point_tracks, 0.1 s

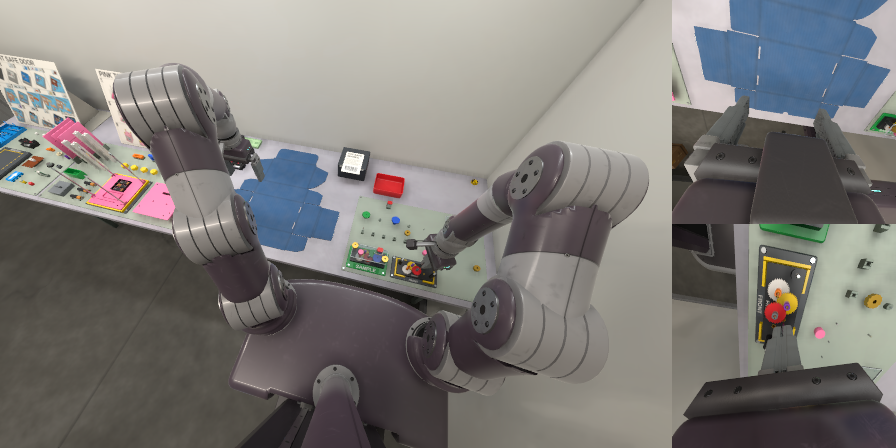R 290 127 716, -1 50 87, -10 -86 50, 2. L -288 -162 715, 0 50 87, 97 21 -12, 94. Base. Camera 753, 0 -50 -87
0: (441.6, 247.6, 0.612)
1: (426.8, 266.1, 0.710)
2: (424.8, 259.6, 0.721)
10: (229.2, 141.7, 0.611)
11: (261.2, 175.5, 0.708)
12: (228.3, 169.0, 0.722)
base: (0.000, 0.000, 0.000)

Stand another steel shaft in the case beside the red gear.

0: (441.0, 247.9, 0.614)
1: (426.3, 266.0, 0.713)
2: (424.4, 260.0, 0.723)
10: (229.2, 141.7, 0.611)
11: (261.2, 175.6, 0.708)
12: (228.3, 169.0, 0.722)
base: (0.000, 0.000, 0.001)
